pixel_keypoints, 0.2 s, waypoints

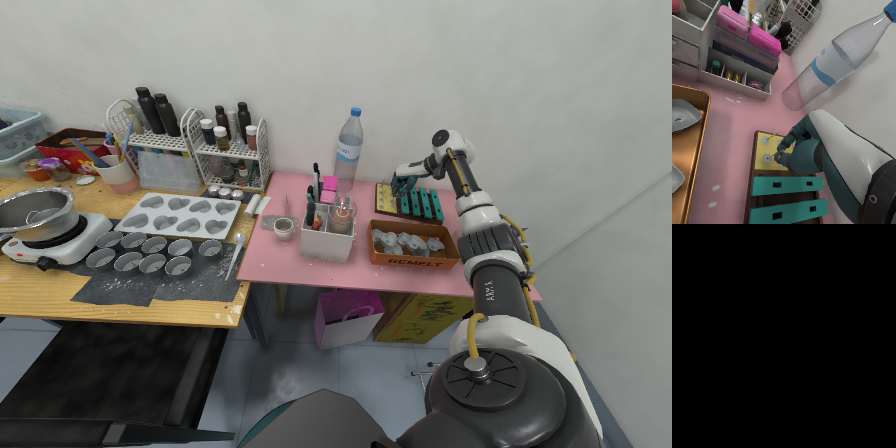R 214 -102 777, -13 68 72, -85 -45 27, 0, tips 15 41 125, 17 55 126, 6 44 70, -10 41 62, -22 40 57. Base. Head -38 36. Camera 543, 13 -69 -72

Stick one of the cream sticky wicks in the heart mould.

R575391456564441461559438461t501504499i501496499m500500501r500500500l500500500 B500500500
